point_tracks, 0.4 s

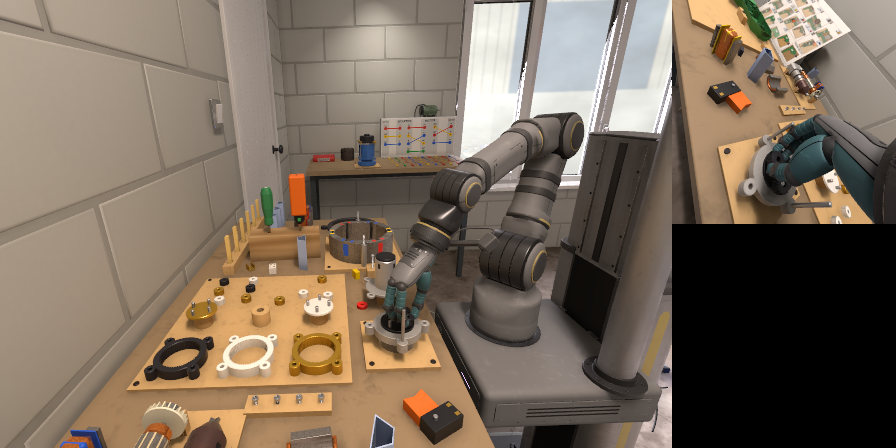R 116 148 539, 4 94 33, -85 20 -49, 13, tips 13 26 104, 20 51 105, 5 51 105. Base. Camera 383, -3 -94 -33
0: (409.7, 246.1, 0.499)
1: (414.2, 311.1, 0.547)
2: (399.3, 318.0, 0.531)
3: (0.013, 0.026, 0.104)
4: (0.020, 0.051, 0.105)
5: (0.005, 0.051, 0.105)
base: (0.000, 0.000, 0.000)

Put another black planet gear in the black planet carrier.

0: (409.6, 249.5, 0.501)
1: (411.3, 315.3, 0.546)
2: (402.2, 319.6, 0.536)
3: (0.013, 0.034, 0.102)
4: (0.019, 0.047, 0.104)
5: (0.005, 0.047, 0.104)
